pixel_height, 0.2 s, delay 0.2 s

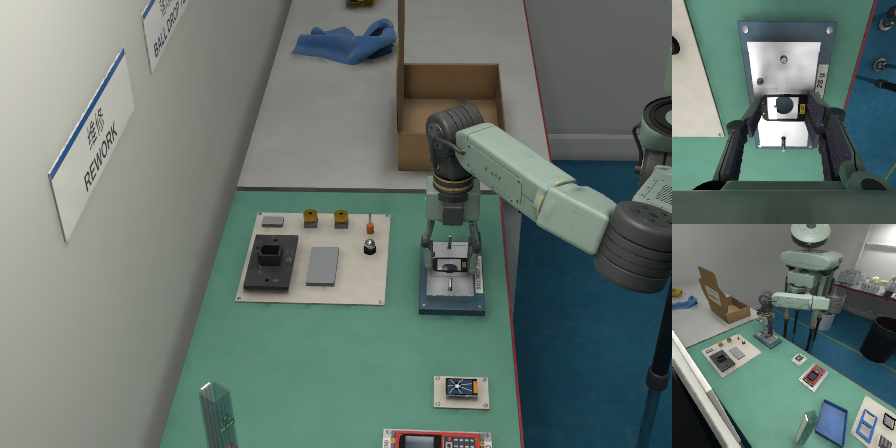R 150 1012 1302, 0 100 0, 100 0 -8, 56. Base. Camera 1059, -2 58 81, 100 4 0

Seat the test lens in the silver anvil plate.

R449259043500500500498 B500500500
